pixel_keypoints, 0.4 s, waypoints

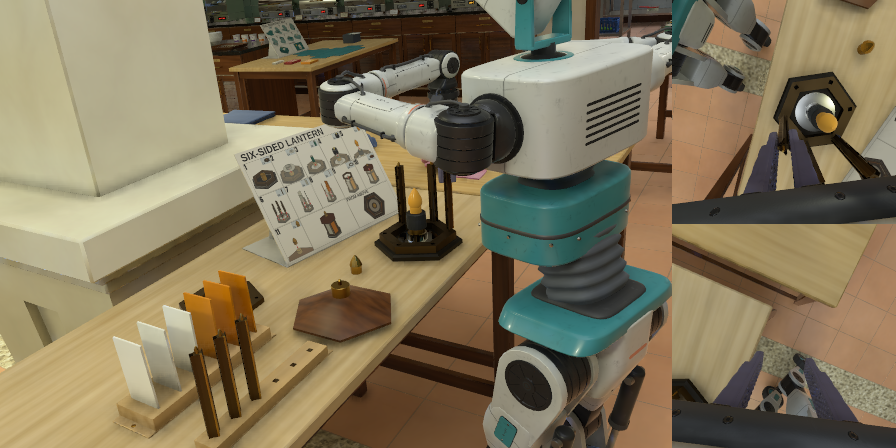R 513 -173 1653, 11 92 38, 94 2 -34, 62. L 260 -111 1516, 11 92 38, -98 4 19, 16. Base. Camera 1502, -11 -92 -38

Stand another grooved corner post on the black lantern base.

L607358502606433501614432503 B500500500
